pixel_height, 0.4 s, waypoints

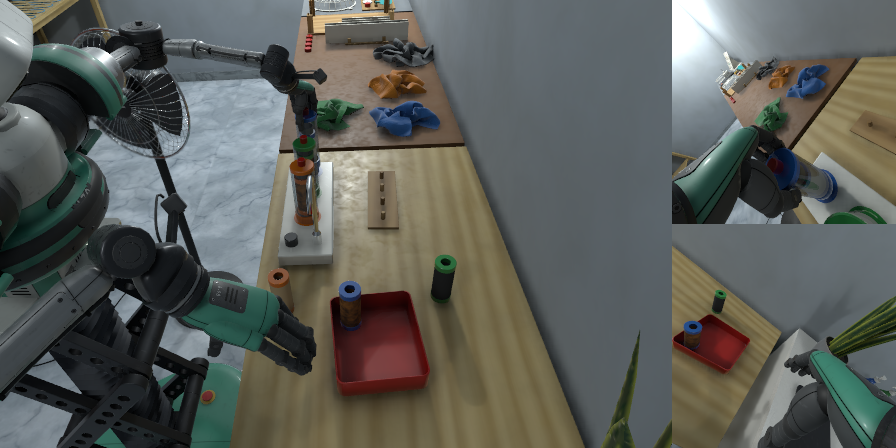R -119 502 335, 0 100 0, 100 0 0, 96, tips 15 -12 123, 21 106 124, 4 106 125, -13 107 122, -28 104 102. L -106 604 1099, -1 100 0, -34 0 -94, 50, tips 16 -14 124, 21 -80 126, 3 -78 126, -12 -71 122, -28 -73 109. Base. Camera 806, -3 66 75, 100 4 0

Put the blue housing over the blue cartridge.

R259347304t500500500 L306126183501500500485t502477495i500515498m501508498r500500500l500499500 B500500500
